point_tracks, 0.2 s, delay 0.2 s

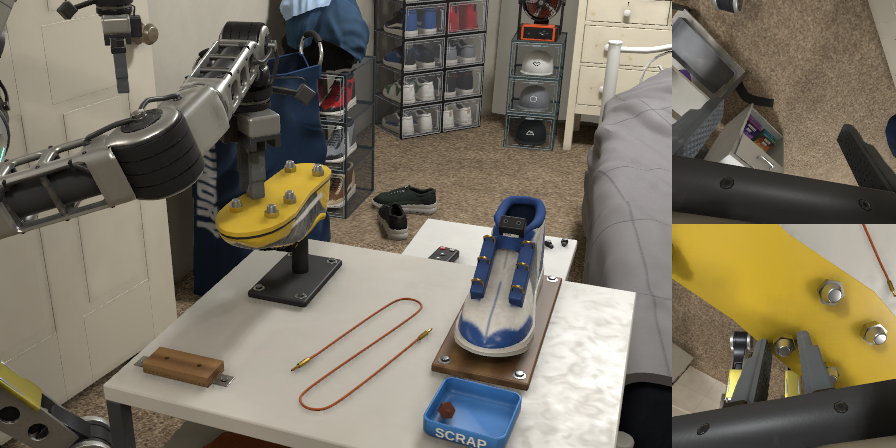R -124 -55 1224, 0 92 40, 49 35 -80, 26. L -399 -271 1550, 1 91 40, -26 -39 88, 110. Base. Camera 633, -1 -92 -40
0: (247.3, 106.3, 1.176)
1: (244.7, 180.7, 1.242)
2: (257.5, 190.5, 1.206)
10: (113.7, 12.1, 1.501)
11: (119.9, 69.7, 1.607)
12: (122.2, 86.1, 1.492)
base: (0.000, 0.000, 0.000)

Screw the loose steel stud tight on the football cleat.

0: (247.5, 107.0, 1.176)
1: (247.8, 184.2, 1.232)
2: (254.4, 188.2, 1.217)
10: (113.7, 12.2, 1.501)
11: (119.9, 69.9, 1.607)
12: (122.3, 86.2, 1.492)
